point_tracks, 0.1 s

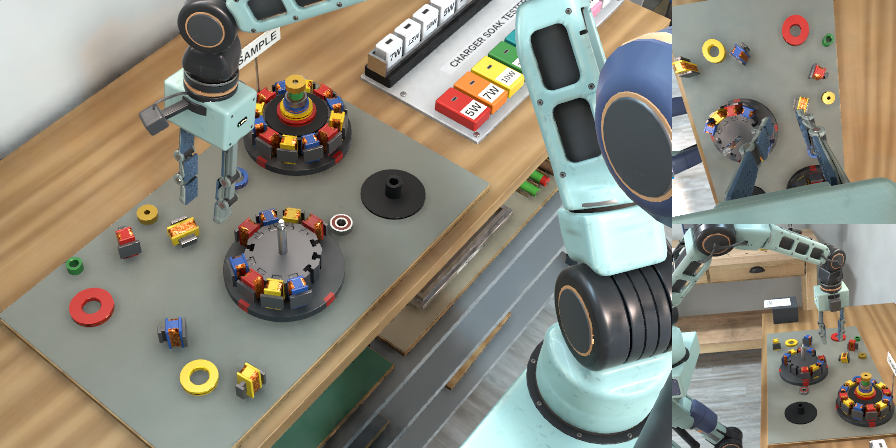R -169 -36 1303, -12 70 70, -83 -46 31, 43. Base. Camera 1106, 0 -64 -77
0: (208.0, 124.4, 1.218)
1: (224.3, 206.6, 1.293)
2: (185.7, 184.7, 1.313)
base: (0.000, 0.000, 0.000)

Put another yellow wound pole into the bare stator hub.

0: (218.8, 128.9, 1.243)
1: (220.2, 213.6, 1.310)
2: (186.1, 187.0, 1.331)
